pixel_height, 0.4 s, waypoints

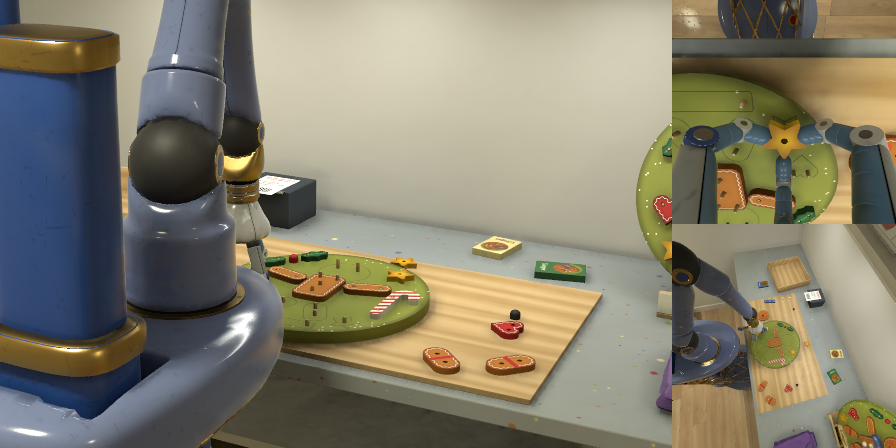R -135 609 1566, 0 100 -1, -57 1 82, 33, tips 0 -24 132, 21 12 132, -21 12 132. Base. Camera 650, 0 30 95, 100 -2 0

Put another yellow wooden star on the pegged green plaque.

R239297033501500500499t500500500i499500499m501500499 B500500500
